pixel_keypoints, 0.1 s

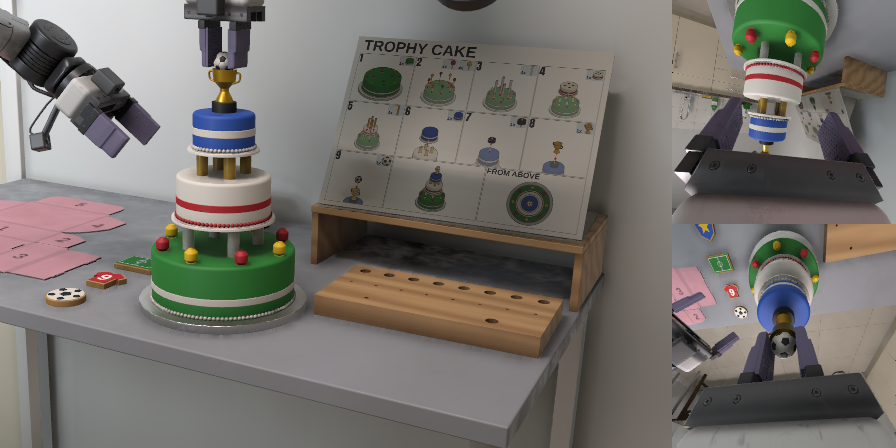R -150 -224 1223, -3 96 26, 92 13 -37, 29. L -293 -126 1300, 73 69 1, 22 -25 94, 94. Base. Camera 465, 4 -96 -26

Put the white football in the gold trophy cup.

R389127500369249502408253498 L236283500 B500500500
